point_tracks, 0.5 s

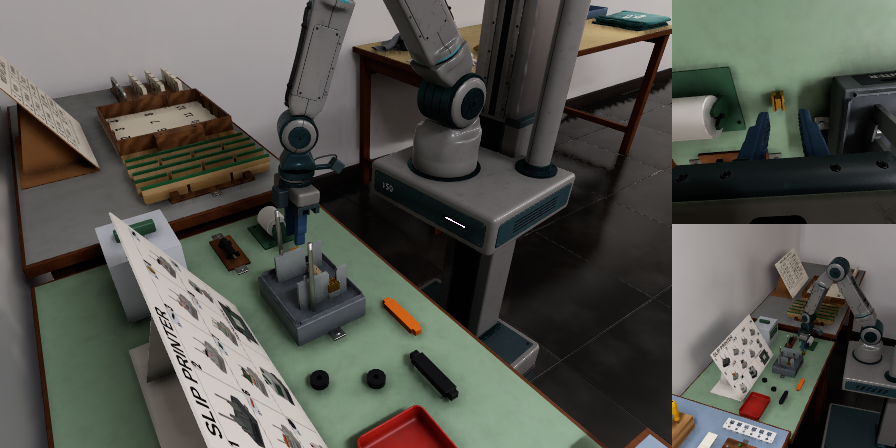R -85 21 968, -6 86 50, 52 46 -72, 31. Base. Camera 610, -2 -83 -55
0: (295.2, 180.8, 0.908)
1: (288.6, 227.5, 0.987)
2: (299.8, 239.1, 0.950)
base: (0.000, 0.000, 0.000)

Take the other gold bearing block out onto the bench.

0: (309.5, 162.7, 0.803)
1: (300.8, 216.8, 0.881)
2: (314.1, 229.2, 0.845)
